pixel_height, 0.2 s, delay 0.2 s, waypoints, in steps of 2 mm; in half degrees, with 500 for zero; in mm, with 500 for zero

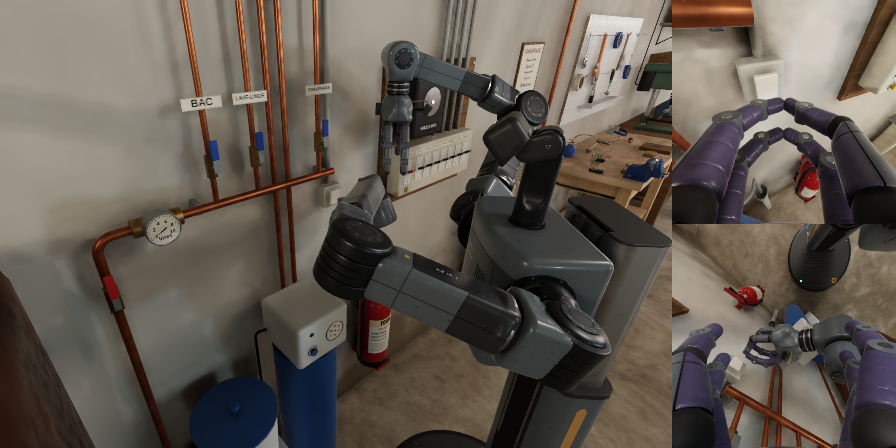R 163 324 1013, 0 100 0, -6 0 -100, 151, tips 22 -87 176, 22 87 176, -22 87 176, -22 -87 176. L 49 524 1130, -27 34 90, 96 0 28, 0, tips 22 7 176, 22 -8 176, -22 -8 176, -22 7 176. Camera 1722, 0 47 88, 100 0 0

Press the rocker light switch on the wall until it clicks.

R392158699 L347203599501499499500t500496498i500506498m500504498r500495498
